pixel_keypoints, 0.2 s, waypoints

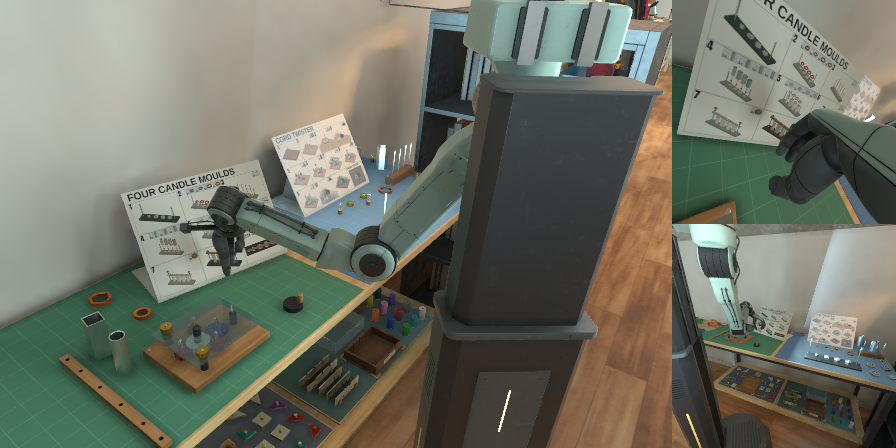R -288 104 1301, -3 88 47, -18 -47 86, 33, tips 19 30 149, 31 82 150, 8 82 150, -13 49 80. Base. Camera 821, 3 -88 -47

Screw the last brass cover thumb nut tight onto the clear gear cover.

R387498500391564503391550498t500500500m500500500r500500500 B499500492
